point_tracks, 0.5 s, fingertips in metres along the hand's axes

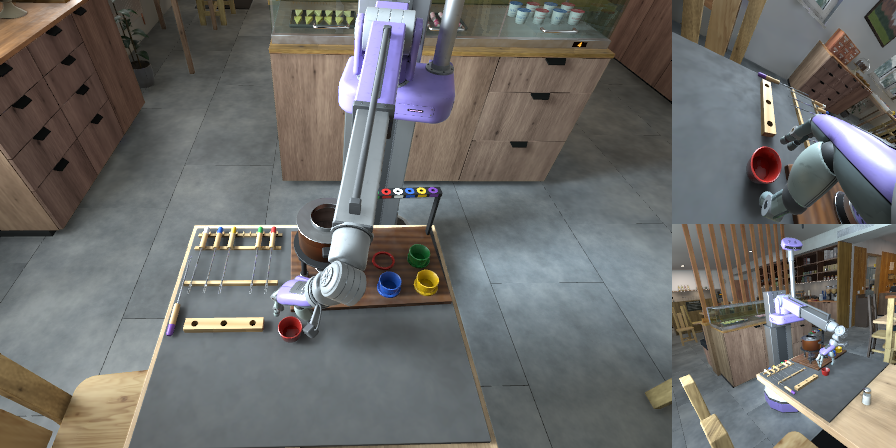R -95 212 848, -2 69 72, -86 -38 34, 70, tips 15 5 122, 24 90 123, 6 90 123, -8 32 79, -18 32 70. Base. Camera 841, 3 -69 -72
0: (289.5, 286.8, 0.762)
1: (309.7, 326.5, 0.833)
2: (276.7, 308.0, 0.864)
3 thumb: (0.015, 0.005, 0.122)
4 index: (0.024, 0.090, 0.123)
5 middle: (0.006, 0.090, 0.123)
6 ring: (-0.008, 0.032, 0.079)
7 little: (-0.018, 0.032, 0.070)
base: (0.000, 0.000, 0.000)

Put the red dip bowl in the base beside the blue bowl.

0: (284.1, 290.0, 0.765)
1: (304.6, 329.3, 0.837)
2: (272.2, 310.4, 0.868)
6 ring: (-0.008, 0.032, 0.078)
7 little: (-0.017, 0.032, 0.070)
